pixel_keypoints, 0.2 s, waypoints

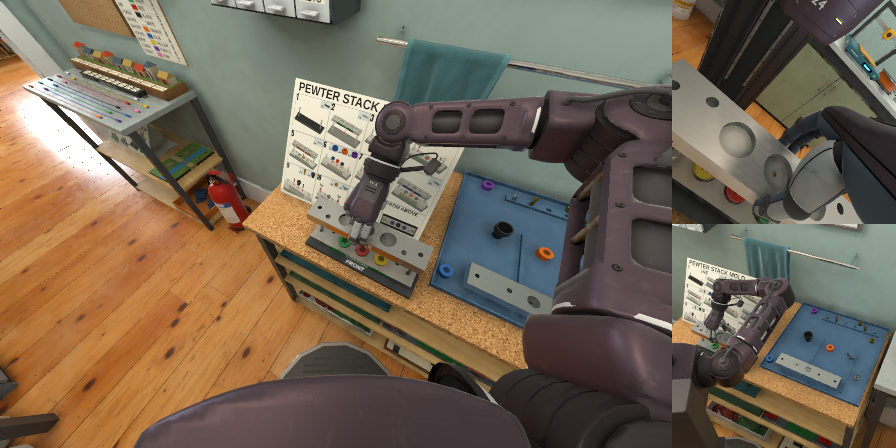R 63 13 462, -1 56 83, -51 71 -49, 50, tips 13 6 105, 20 69 105, 5 69 105, -9 36 47, -18 35 43. Base. Camera 510, 0 -57 -82

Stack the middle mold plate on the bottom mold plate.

R538450506534494497522524512t501531494i499485498m499483496r500500500l500500500 B499500500
